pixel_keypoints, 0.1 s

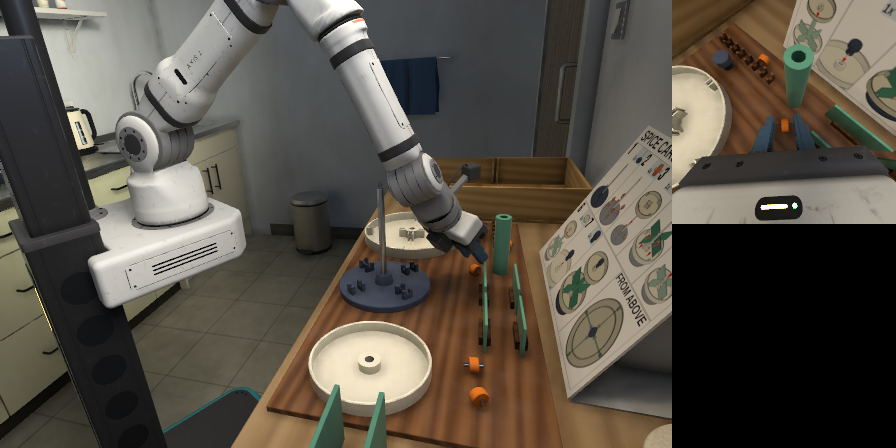R 258 55 791, 60 55 58, 51 29 -81, 26. Base. Camera 428, -8 -92 -38

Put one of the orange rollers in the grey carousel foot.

R609501509627546509646559509 B500500500
